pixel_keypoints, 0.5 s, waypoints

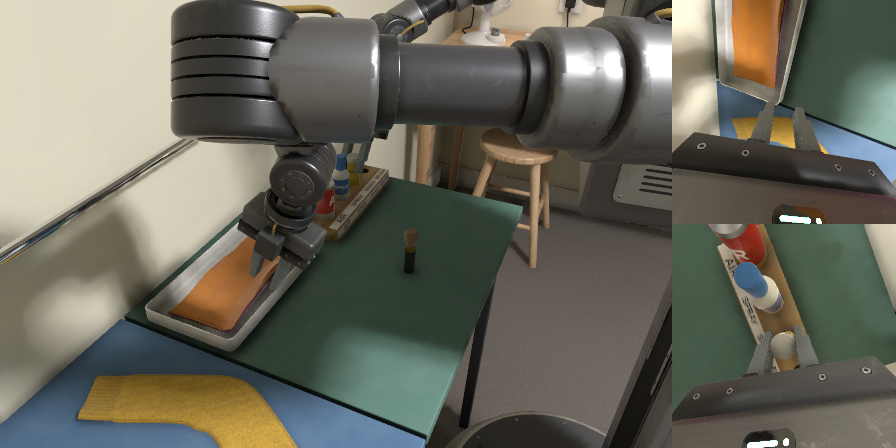R 35 -129 1268, -24 94 22, -80 -32 50, 28. L -103 75 855, -30 69 66, 84 51 -15, 26. Base. Camera 685, -1 -83 -56

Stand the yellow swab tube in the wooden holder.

R529332500528418497503406504 L450490500 B500500500
